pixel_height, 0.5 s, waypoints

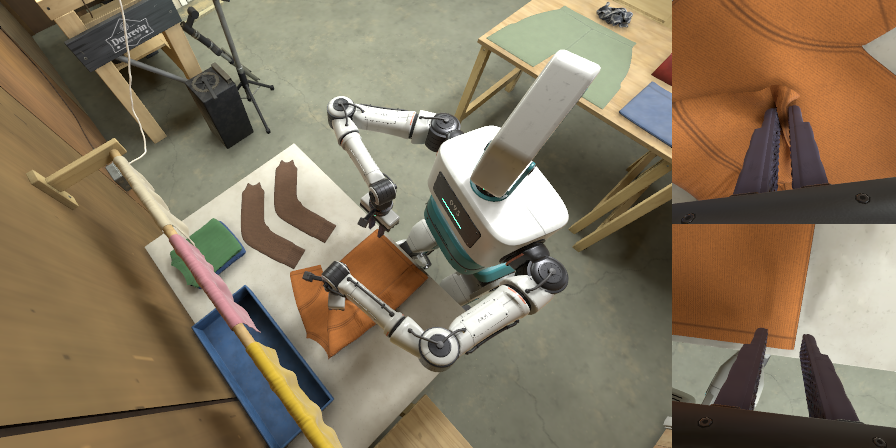R 99 1095 485, 0 100 0, -65 0 76, 33. L -32 1134 257, 0 100 0, 6 0 100, 10. Base. Camera 1152, -3 91 42, 100 4 0

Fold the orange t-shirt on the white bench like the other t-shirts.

R375229057 L338299017500500500490 B500500500
